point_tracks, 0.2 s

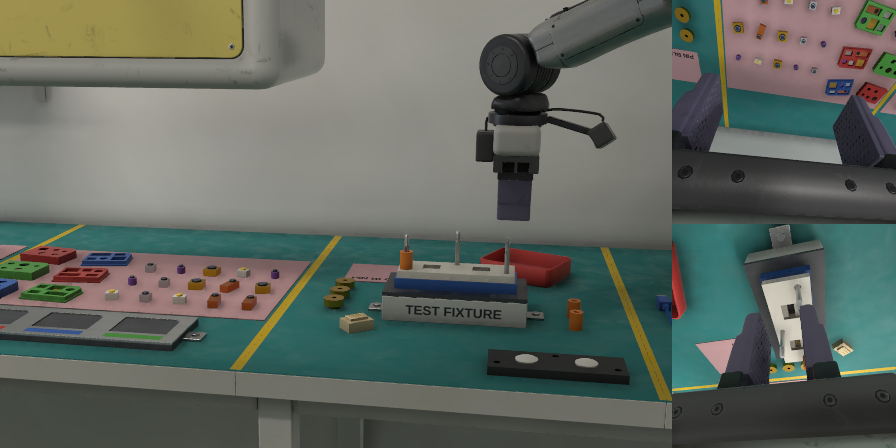R 218 -20 1122, 0 97 22, -18 22 -96, 28. L -195 -186 1148, 0 98 22, -98 -4 18, 94. Base. Camera 369, 0 -97 -22
0: (517.1, 108.2, 1.095)
1: (512.5, 202.5, 1.145)
2: (512.6, 210.3, 1.099)
10: (175.8, -24.2, 1.121)
11: (136.5, 74.2, 1.158)
12: (223.2, 75.3, 1.138)
base: (0.000, 0.000, 0.000)

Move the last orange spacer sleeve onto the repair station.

0: (474.7, 96.1, 1.097)
1: (471.7, 190.9, 1.146)
2: (470.2, 198.1, 1.100)
10: (175.7, -24.1, 1.121)
11: (136.4, 74.3, 1.158)
12: (223.1, 75.4, 1.138)
